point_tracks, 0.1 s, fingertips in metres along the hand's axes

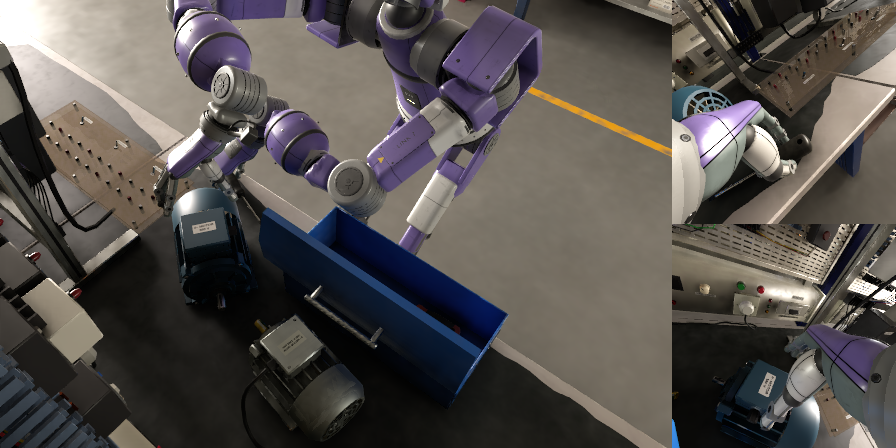R -245 -39 957, 3 74 67, -96 21 -19, 96, tips 15 -12 123, 21 106 124, 4 105 125, -13 107 122. L -259 -111 1288, -9 51 86, 84 -43 35, 24, tips 16 -26 124, 20 -65 125, 4 -65 125, -13 -63 122. Camera 985, 2 -60 -80
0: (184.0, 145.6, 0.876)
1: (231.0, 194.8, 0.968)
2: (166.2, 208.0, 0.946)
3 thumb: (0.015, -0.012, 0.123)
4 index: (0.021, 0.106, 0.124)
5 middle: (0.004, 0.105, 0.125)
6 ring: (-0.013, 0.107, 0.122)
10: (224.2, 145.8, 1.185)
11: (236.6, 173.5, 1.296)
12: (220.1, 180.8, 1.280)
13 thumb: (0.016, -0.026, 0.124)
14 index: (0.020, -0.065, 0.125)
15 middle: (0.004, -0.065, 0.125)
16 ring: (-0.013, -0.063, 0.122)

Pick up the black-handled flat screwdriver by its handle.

10: (224.9, 142.7, 1.176)
11: (233.9, 172.1, 1.284)
12: (223.1, 176.6, 1.274)
13 thumb: (0.020, -0.068, 0.104)
14 index: (0.020, -0.038, 0.114)
15 middle: (0.005, -0.051, 0.119)
16 ring: (-0.012, -0.054, 0.119)
